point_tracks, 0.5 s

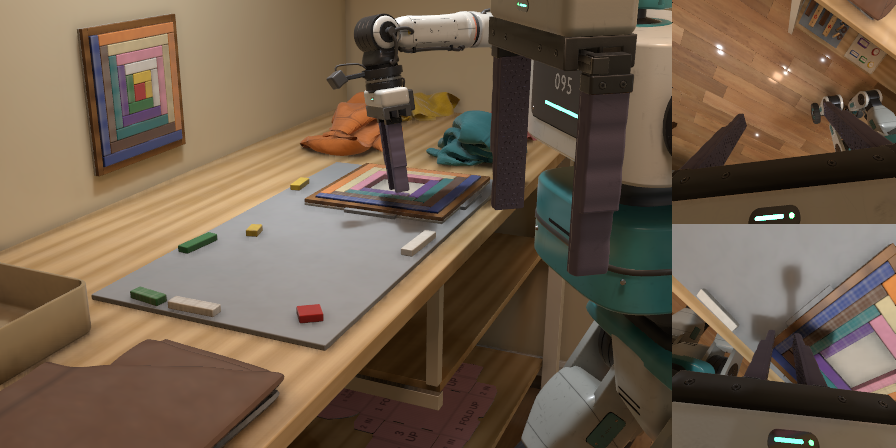R 109 -71 1510, 16 97 19, -19 -16 97, 30. L 149 -2 619, 2 94 33, -19 -32 93, 128. Base. Camera 507, -2 -94 -33
0: (387.5, 114.2, 1.486)
1: (401.2, 184.2, 1.486)
2: (393.7, 180.8, 1.534)
10: (553.4, 51.0, 0.580)
11: (504.7, 190.5, 0.688)
12: (590.6, 257.1, 0.551)
base: (0.000, 0.000, 0.000)

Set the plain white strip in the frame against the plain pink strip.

0: (392.3, 124.9, 1.414)
1: (414.2, 195.7, 1.433)
2: (396.6, 191.4, 1.474)
10: (554.0, 50.5, 0.579)
11: (505.3, 190.2, 0.688)
12: (591.3, 256.8, 0.550)
